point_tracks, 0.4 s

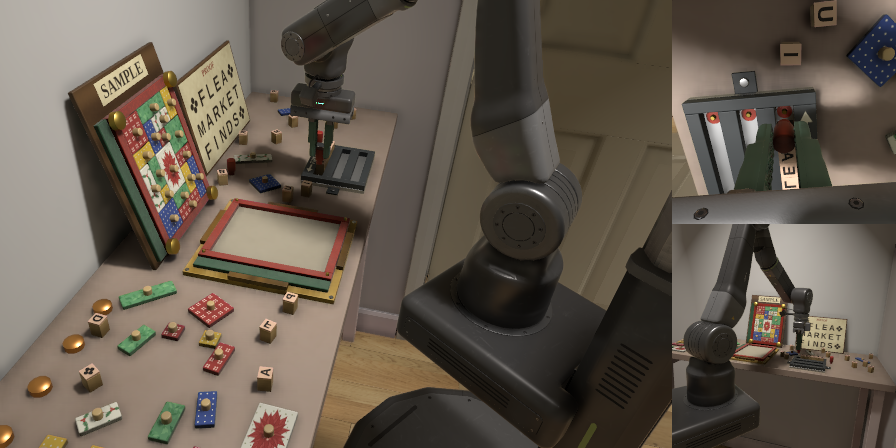R -31 -143 1060, -7 81 59, -98 -17 12, 16. Camera 575, 7 -81 -58
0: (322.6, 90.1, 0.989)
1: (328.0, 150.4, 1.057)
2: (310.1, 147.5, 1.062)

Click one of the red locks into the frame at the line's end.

0: (322.4, 94.6, 0.995)
1: (323.9, 153.6, 1.064)
2: (313.7, 152.0, 1.067)
